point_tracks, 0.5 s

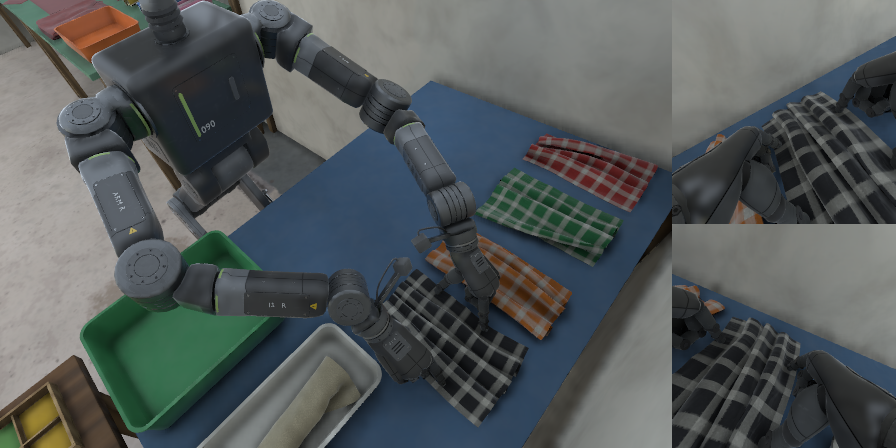R 156 254 706, 31 45 84, 62 57 -54, 69, tips 16 -9 123, 15 106 124, 6 43 74, -10 40 66, -22 39 60. L 256 170 755, -7 74 67, -65 -54 53, 68, tips 15 9 123, 15 -103 124, 6 -43 74, -10 -41 66, -22 -39 59. Base. Camera 740, -12 -61 -79
0: (407.3, 345.4, 0.606)
1: (400.0, 338.7, 0.730)
2: (434.4, 374.5, 0.682)
3: (0.016, -0.009, 0.123)
4: (0.015, 0.106, 0.124)
5: (0.006, 0.043, 0.074)
6: (-0.010, 0.040, 0.066)
7: (-0.022, 0.039, 0.060)
10: (480.1, 267.7, 0.675)
11: (442.9, 292.5, 0.779)
12: (478.8, 321.0, 0.732)
13: (0.015, 0.009, 0.123)
14: (0.015, -0.103, 0.124)
15: (0.006, -0.043, 0.074)
16: (-0.010, -0.041, 0.066)
17: (-0.022, -0.039, 0.059)
base: (0.000, 0.000, 0.000)

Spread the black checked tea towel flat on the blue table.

0: (382.0, 323.3, 0.634)
1: (379.8, 321.2, 0.758)
2: (410.0, 352.9, 0.712)
3: (0.014, -0.006, 0.123)
4: (0.015, 0.104, 0.124)
5: (0.006, 0.043, 0.075)
7: (-0.021, 0.039, 0.060)
10: (453.9, 250.6, 0.704)
11: (422.1, 277.2, 0.807)
12: (453.9, 302.6, 0.763)
13: (0.015, 0.006, 0.124)
14: (0.015, -0.104, 0.125)
16: (-0.010, -0.041, 0.065)
17: (-0.021, -0.039, 0.059)
